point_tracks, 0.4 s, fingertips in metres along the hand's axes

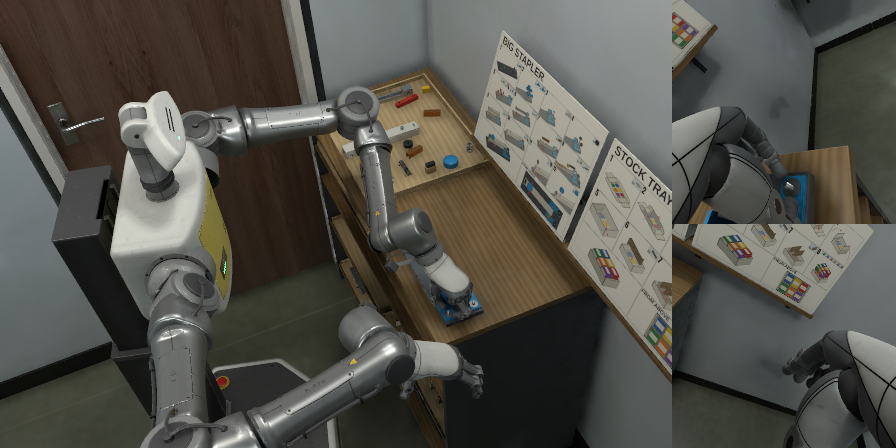R 182 287 1321, 13 68 72, 99 -15 -4, 104, tips 9 -10 133, 25 112 135, 7 113 135, -11 113 131. L 261 201 1699, 12 68 73, -76 -41 50, 9, tips 17 -32 123, 18 -69 124, 7 -47 78, -10 -43 70. Base. Camera 1428, -13 -68 -72
0: (435.1, 346.5, 1.234)
1: (402.8, 388.7, 1.324)
2: (471.7, 379.1, 1.319)
3 thumb: (0.009, -0.010, 0.133)
4 index: (0.025, 0.112, 0.135)
5 middle: (0.007, 0.113, 0.135)
6 ring: (-0.011, 0.113, 0.131)
10: (448.4, 277.8, 1.612)
11: (443.3, 307.4, 1.707)
12: (454.1, 313.4, 1.692)
13 thumb: (0.017, -0.032, 0.123)
14 index: (0.018, -0.069, 0.124)
15 middle: (0.007, -0.047, 0.078)
16 ring: (-0.010, -0.043, 0.070)
base: (0.000, 0.000, 0.000)

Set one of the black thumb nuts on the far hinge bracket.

0: (435.1, 346.4, 1.235)
1: (402.8, 388.7, 1.324)
2: (471.7, 379.1, 1.319)
10: (448.5, 275.1, 1.606)
11: (443.3, 305.0, 1.700)
12: (454.2, 311.0, 1.686)
13 thumb: (0.016, -0.032, 0.123)
14 index: (0.017, -0.069, 0.124)
15 middle: (0.007, -0.047, 0.080)
16 ring: (-0.010, -0.043, 0.071)
